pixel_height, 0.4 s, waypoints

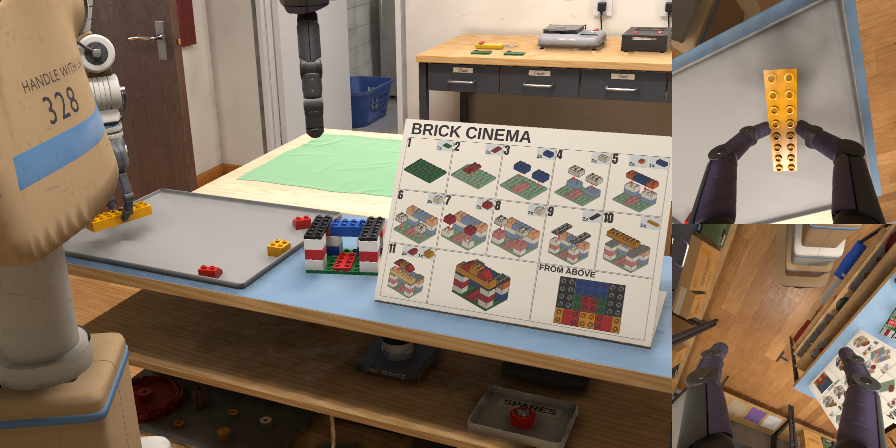R -33 184 825, 0 100 0, -6 0 100, 126, tips 0 -74 146, 0 74 147. L -454 534 1530, 0 100 0, -68 0 73, 25, tips 0 20 145, 0 -21 146. Base. Camera 594, -2 36 93, 100 5 0

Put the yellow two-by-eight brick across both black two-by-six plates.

R312104410500500500500 L167208077500527500485t500471485i500543475 B500500500
